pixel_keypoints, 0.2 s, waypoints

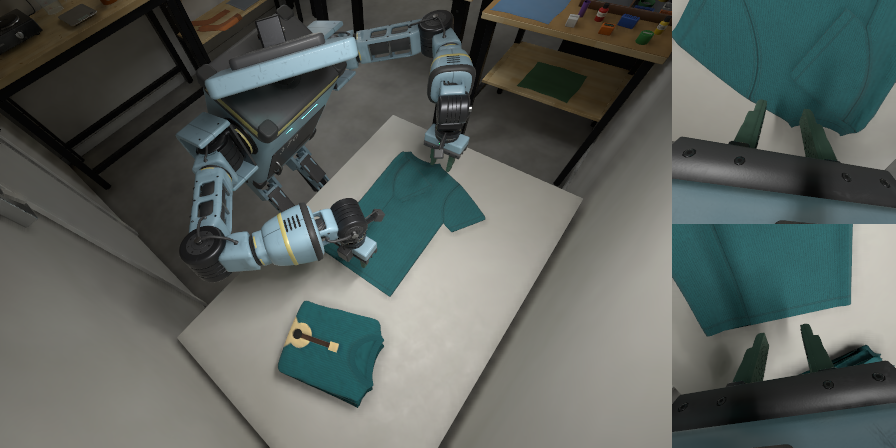R 57 94 872, 15 50 85, 78 47 -41, 40. L 324 -185 981, 15 50 85, -77 -48 42, 41. Base. Camera 1726, -13 -50 -86

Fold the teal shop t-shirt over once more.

R523529495518550495534565499 L617378486602413488621426488 B500500500
